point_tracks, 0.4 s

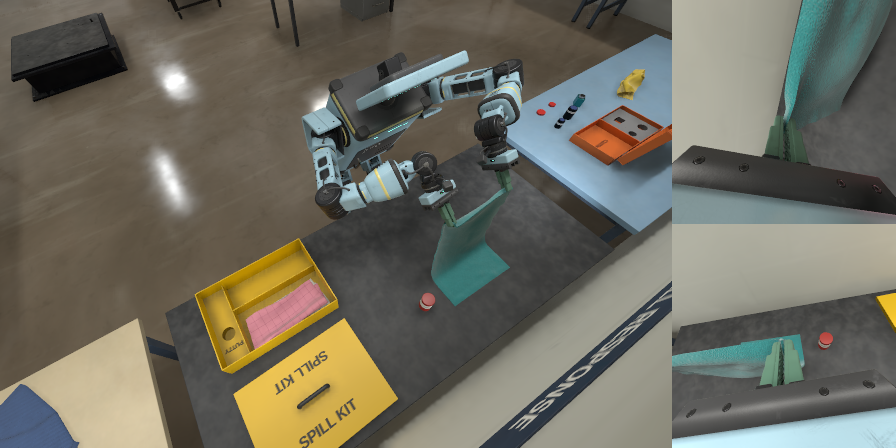R 366 -7 956, 48 85 22, -81 53 -27, 4. L 575 -124 1013, 41 88 25, -32 -12 94, 4. Base. Camera 1973, -6 -53 -85
0: (434.5, 187.7, 0.930)
1: (452.6, 218.7, 0.959)
2: (447.3, 222.7, 0.953)
10: (495.8, 152.8, 0.983)
11: (502.4, 186.2, 1.024)
12: (508.6, 186.2, 1.001)
base: (0.000, 0.000, 0.000)

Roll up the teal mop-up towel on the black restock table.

0: (420.2, 187.8, 1.006)
1: (431.8, 215.7, 1.060)
2: (426.8, 219.3, 1.054)
10: (477.1, 156.3, 1.062)
11: (478.4, 185.7, 1.126)
12: (483.9, 187.1, 1.104)
